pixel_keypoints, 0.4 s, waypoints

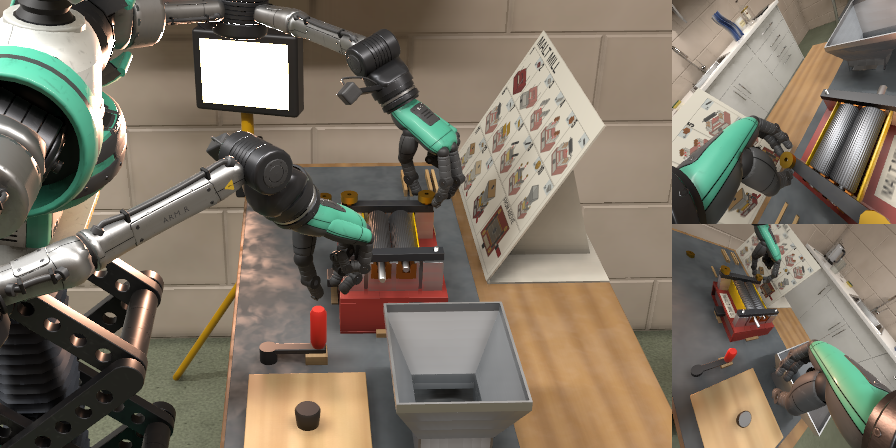R -9 71 1218, -1 87 49, 80 -29 52, 18, tips 15 31 124, 23 63 125, 6 64 125, -10 40 66, -21 39 60. L 136 -47 1545, 0 88 47, -86 -24 46, 25, tips 8 -27 123, 25 -69 125, 6 -65 124, -10 -42 56, -22 -41 51. Base. Camera 858, 0 -87 -49

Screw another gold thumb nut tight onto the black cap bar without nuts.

R492454500477597499505580501t500501500r500500500l499500500 L592341500573446501605458499t507506501i499498500m500493501r500502506l501503506 B500500500
